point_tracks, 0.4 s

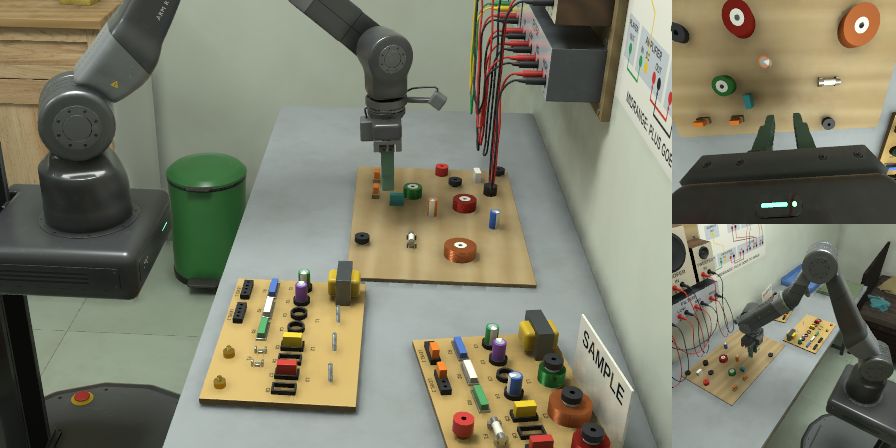R 90 -78 1568, 4 90 44, -3 44 -90, 26. Base. Camera 735, 1 -89 -46
0: (385.5, 112.9, 1.515)
1: (386.6, 173.2, 1.589)
2: (387.1, 183.8, 1.548)
base: (0.000, 0.000, 0.000)

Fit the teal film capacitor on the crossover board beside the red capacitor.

0: (399.0, 116.0, 1.581)
1: (395.8, 173.5, 1.656)
2: (396.8, 183.8, 1.615)
